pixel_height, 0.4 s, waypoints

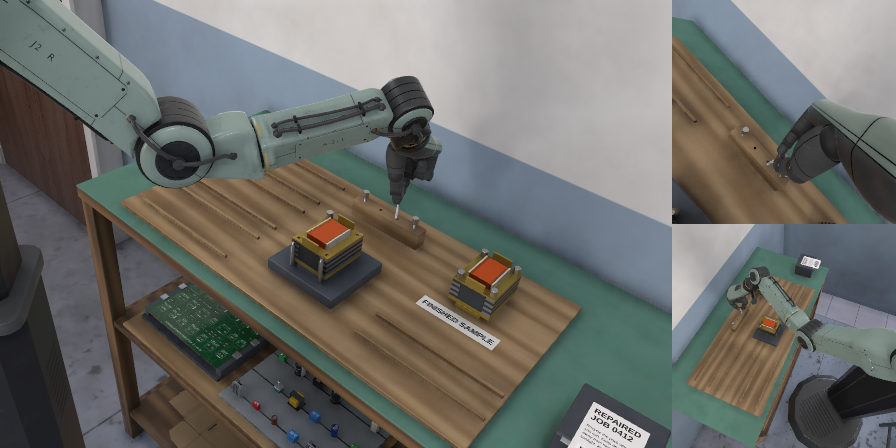R 175 633 975, 0 100 0, 44 0 90, 0, tips 19 43 148, 22 68 150, 8 54 76, -13 51 68. Base. Camera 744, 5 59 80, 100 -9 0

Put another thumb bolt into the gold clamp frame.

R383183161500500500500t502518494i503482493m500500500r500500499
